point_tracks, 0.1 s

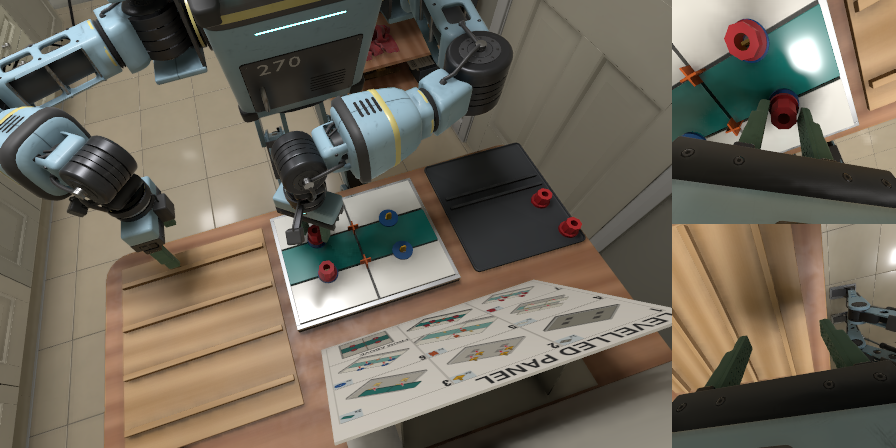R -306 32 696, 8 51 86, -30 -81 51, 81. L -41 15 738, 7 51 86, -92 -30 25, 35. Base. Camera 701, -7 -50 -86
0: (133.8, 204.5, 0.593)
1: (171.1, 264.0, 0.670)
2: (167.1, 218.2, 0.722)
10: (305.9, 195.8, 0.635)
11: (301.6, 226.4, 0.745)
12: (327.0, 234.9, 0.732)
base: (0.000, 0.000, 0.000)

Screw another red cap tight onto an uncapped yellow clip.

0: (134.0, 204.5, 0.594)
1: (171.2, 264.0, 0.671)
2: (167.2, 218.2, 0.722)
10: (306.2, 195.8, 0.635)
11: (300.5, 232.6, 0.738)
12: (328.2, 228.7, 0.738)
